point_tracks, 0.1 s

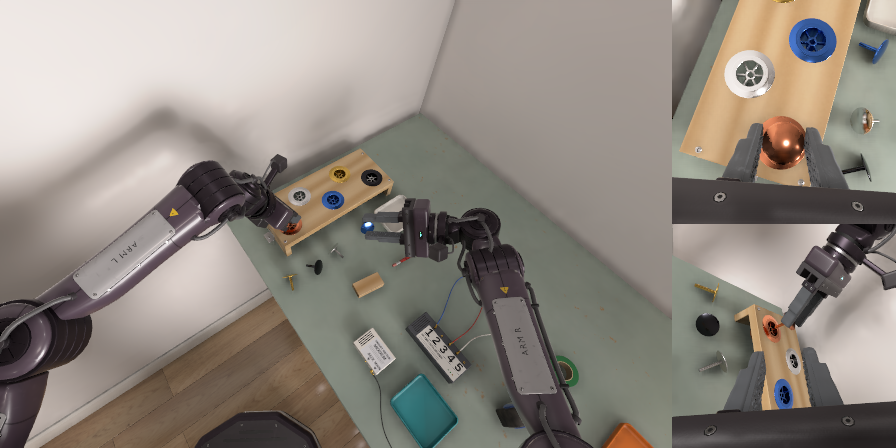R 72 6 662, -93 -3 38, -17 -85 -50, 33. L -111 -26 743, 29 12 95, 75 58 -30, 36. Camera 1544, 4 -51 -86
0: (428.6, 228.0, 0.617)
1: (370.7, 236.2, 0.675)
2: (367.7, 214.9, 0.649)
10: (261.6, 202.9, 0.629)
11: (296.4, 218.9, 0.734)
12: (279.4, 205.2, 0.751)

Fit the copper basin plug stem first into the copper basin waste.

0: (428.6, 228.0, 0.617)
1: (370.7, 236.3, 0.675)
2: (367.7, 214.9, 0.649)
10: (261.4, 203.7, 0.632)
11: (290.5, 215.1, 0.743)
12: (284.5, 210.2, 0.749)
